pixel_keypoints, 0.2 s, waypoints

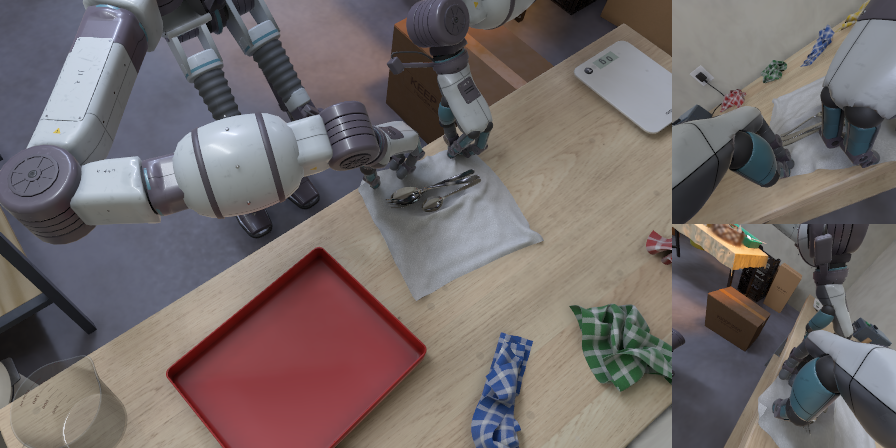R 96 -97 1113, 0 50 87, 79 -53 30, 34, tips 21 31 153, 30 86 154, 5 83 154. L 236 -148 1148, 0 51 86, -65 -65 39, 0, tips 19 -51 153, 31 -58 153, 7 -64 155. Base. Camera 1790, 0 -50 -87

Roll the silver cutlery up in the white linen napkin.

R557365492540436492564413494t501497500i500502500m500505500 L629325503614383502622392502t507467485i497520490m500513494 B500500500
